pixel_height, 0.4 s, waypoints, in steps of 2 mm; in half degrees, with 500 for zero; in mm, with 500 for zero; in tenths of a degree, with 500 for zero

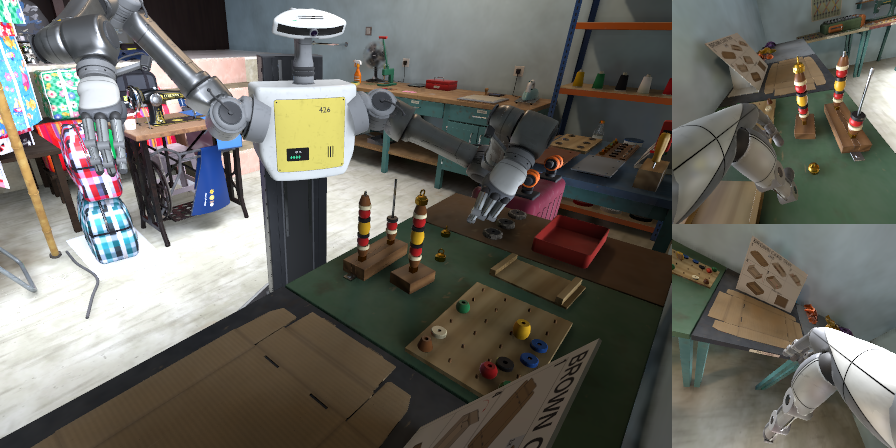R -411 226 732, 0 100 0, 34 0 -94, 104, tips 9 -10 133, 25 112 135, 7 113 135, -11 113 131. L 317 382 815, -34 93 17, 44 0 90, 22, tips 15 -24 122, 17 -77 123, 7 -47 80, -11 -43 71. Base. Camera 1305, 1 44 90, 100 -1 0

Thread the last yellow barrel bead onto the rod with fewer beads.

R120157540t500500500 L516229463499487499500t500499500i500500500m500500499r500500500 B500500500
